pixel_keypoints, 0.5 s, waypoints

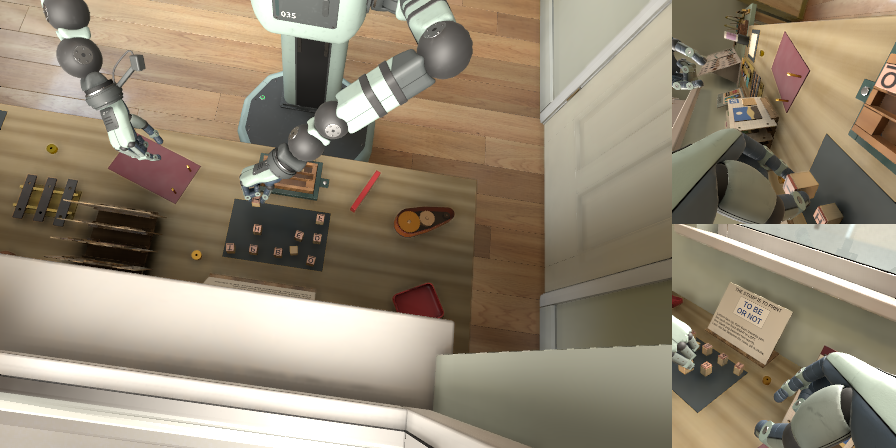R -357 -151 905, 46 29 84, 0 94 -33, 12, tips 13 22 104, 13 57 105, 5 36 62, -8 34 55. L -175 -56 996, -13 68 72, 99 12 7, 5, tips 13 -27 104, 13 -52 105, 6 -37 53, -9 -36 47. Base. Camera 1026, 8 -29 -95

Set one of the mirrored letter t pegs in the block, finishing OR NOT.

R268342500322377499320395501t500500500i500499500m500500500r500500500 L455384513443443512436436515t501489497i501509497m500500501r500500501 B500500500
